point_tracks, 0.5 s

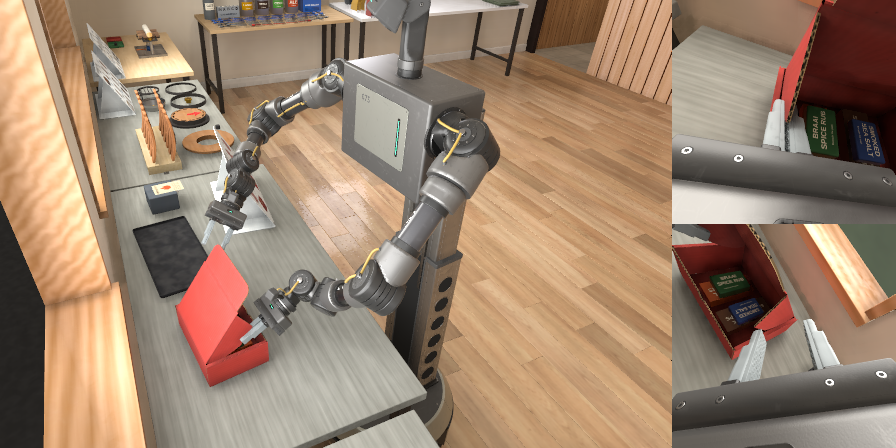R -362 60 1474, -31 89 -33, -82 -43 -39, 45. L -242 301 1319, -76 64 -13, -53 -50 68, 2. Base. Camera 1125, 3 -82 -57
0: (228.1, 207.6, 1.513)
1: (222.8, 247.8, 1.486)
2: (202.7, 238.7, 1.461)
10: (278.7, 306.4, 1.334)
11: (242.1, 333.7, 1.327)
12: (245.5, 339.1, 1.312)
base: (0.000, 0.000, 0.000)

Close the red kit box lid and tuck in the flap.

0: (217.7, 193.9, 1.486)
1: (218.7, 235.5, 1.479)
2: (200.1, 229.5, 1.433)
10: (278.7, 306.5, 1.335)
11: (242.1, 333.9, 1.326)
12: (245.2, 338.8, 1.312)
